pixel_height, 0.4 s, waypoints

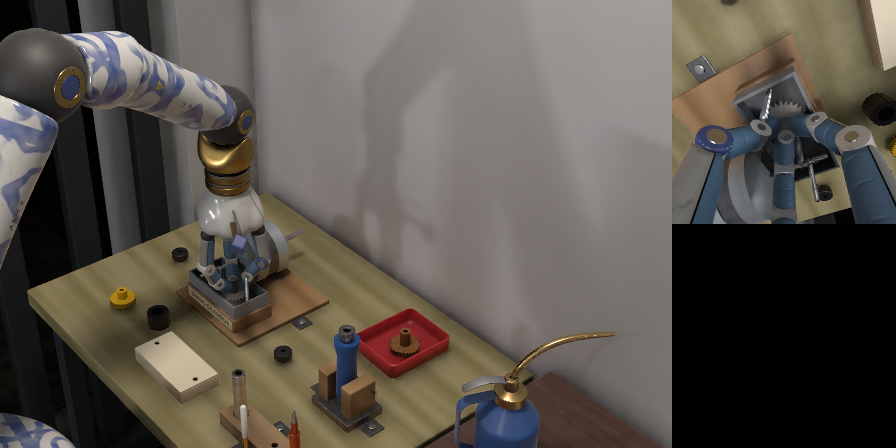R -142 888 1226, 0 100 0, -95 0 31, 8, tips 0 -11 146, 12 7 147, -10 6 146. Base. Camera 950, 0 55 84, 100 0 0

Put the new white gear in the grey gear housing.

R233277062500500500505t500497500i502501500m497501500 B500500500
